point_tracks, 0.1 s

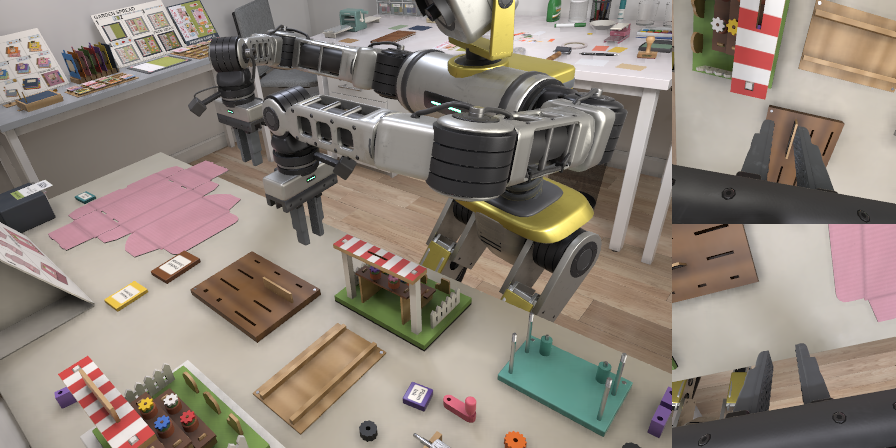R -174 -138 1035, 11 83 54, -72 -31 62, 25. L -42 14 826, 12 84 53, -69 46 -57, 22. Base. Camera 617, -12 -84 -54
0: (238.3, 99.8, 0.970)
1: (257.4, 158.5, 1.021)
2: (244.1, 153.6, 1.049)
10: (297.8, 165.9, 0.762)
11: (300.2, 237.3, 0.815)
12: (318.3, 225.4, 0.838)
base: (0.000, 0.000, 0.000)

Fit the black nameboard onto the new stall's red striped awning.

0: (238.2, 99.8, 0.970)
1: (257.4, 158.5, 1.021)
2: (244.1, 153.7, 1.049)
10: (269.9, 169.2, 0.785)
11: (273.4, 238.4, 0.837)
12: (291.8, 226.9, 0.861)
